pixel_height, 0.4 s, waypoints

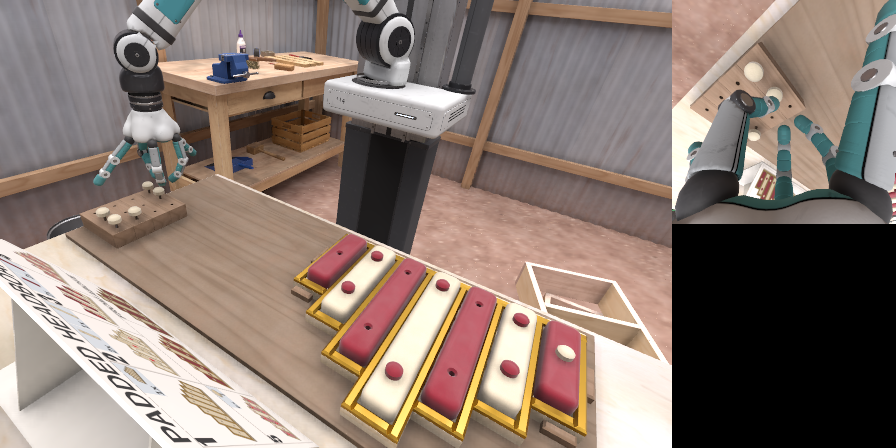R -363 360 711, 1 100 0, 84 -1 -54, 28, tips 0 -23 147, 113 -37 129, 13 18 147, -13 18 146, -113 -37 129. Base. Camera 474, 5 54 84, 100 -9 0

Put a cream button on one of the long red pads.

R143171106500500501500i500500500m500499500r499500500l499499499 B500500500
